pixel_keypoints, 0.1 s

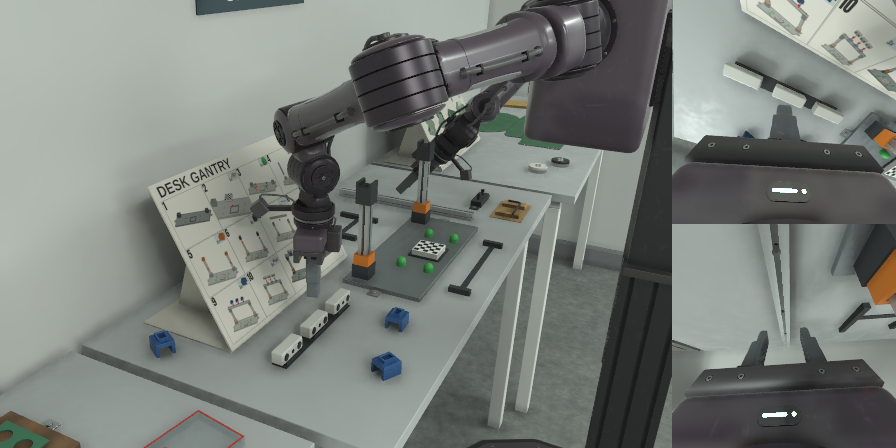R 179 -101 1691, -59 59 56, -44 34 -83, 46. L -38 109 1098, -1 92 39, 13 -38 91, 0. Base. Camera 1399, 2 -92 -39

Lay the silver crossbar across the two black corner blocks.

R599400501572439501563450502 L477497500 B500500500
